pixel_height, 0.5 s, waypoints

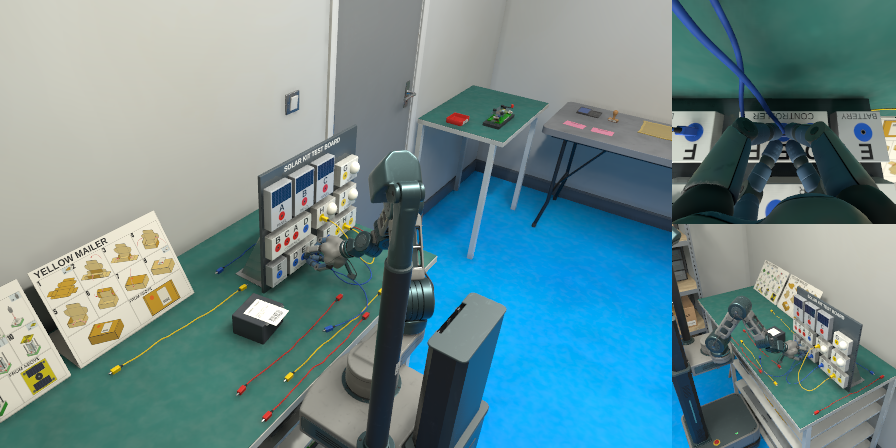R -34 1129 1572, -68 55 48, -72 -59 -36, 13, tips 0 -15 157, 14 0 161, 0 16 158, -16 0 158. Base. Camera 1214, 2 53 85, 100 -4 0

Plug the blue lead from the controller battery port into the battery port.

R311256085500500500530t500485500i515500500m500514500r486500500 B500500499
